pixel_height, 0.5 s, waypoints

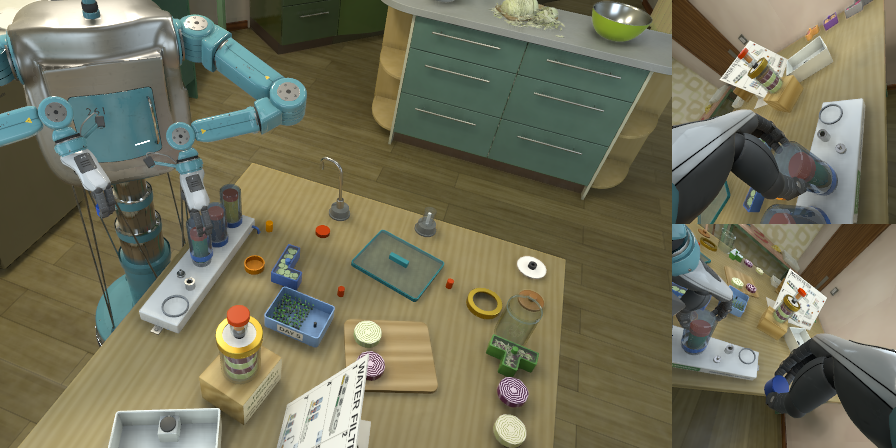R -452 866 910, 0 100 0, 65 0 -76, 22, tips 15 25 124, 21 63 125, 4 62 125. L -262 971 980, 0 100 1, -52 0 86, 51, tips 14 -13 124, 21 -79 126, 4 -79 125. Base. Camera 1146, 6 69 72, 100 -9 0

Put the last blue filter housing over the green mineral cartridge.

R103205280500500499486t501515496i500490497m501495498 L197227158499500500485t503472495i499518497m500509498 B500500500
